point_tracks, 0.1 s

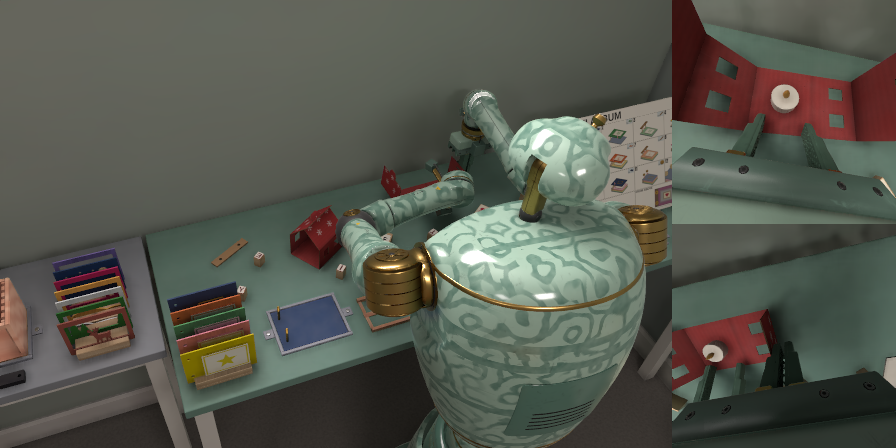R 357 -154 1736, -5 72 70, 92 -23 31, 4. L 253 -55 1704, -19 13 97, 96 -20 21, 52. Base. Camera 1172, 2 -71 -70
0: (472.0, 132.5, 1.652)
1: (459.5, 168.6, 1.732)
2: (466.9, 166.9, 1.739)
10: (443.3, 195.0, 1.588)
11: (439.6, 200.4, 1.712)
12: (415.3, 205.4, 1.697)
base: (0.000, 0.000, 0.000)

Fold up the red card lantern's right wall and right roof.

0: (478.2, 134.9, 1.670)
1: (458.6, 171.2, 1.738)
2: (466.4, 170.7, 1.750)
10: (441.9, 196.6, 1.594)
11: (438.8, 202.5, 1.718)
12: (414.5, 207.5, 1.703)
